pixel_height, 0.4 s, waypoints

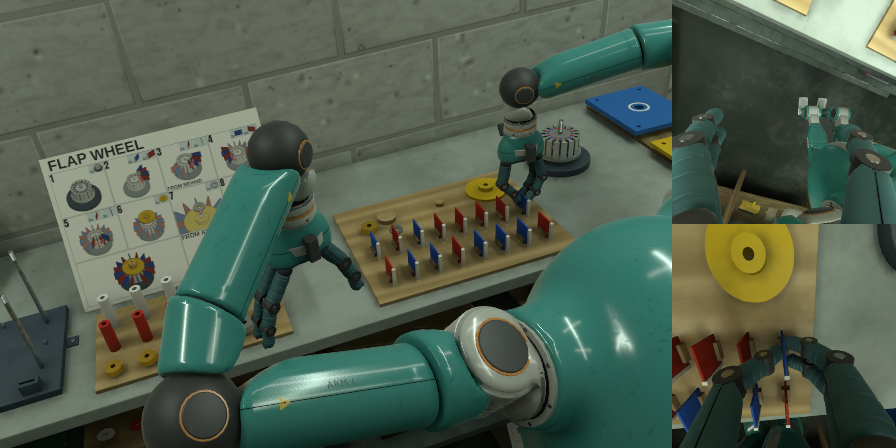R 280 730 1085, 5 100 2, 96 -5 28, 0, tips 0 -8 146, 12 8 147, -12 9 146. L -108 569 634, 0 100 0, 82 0 58, 126, tips 0 75 145, 12 -74 147, -12 -74 147. Base. Camera 777, -7 57 82, 99 13 0

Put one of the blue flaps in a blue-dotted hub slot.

R520191053500500500500t500512494i500490496m500493497 L310305209 B500500500
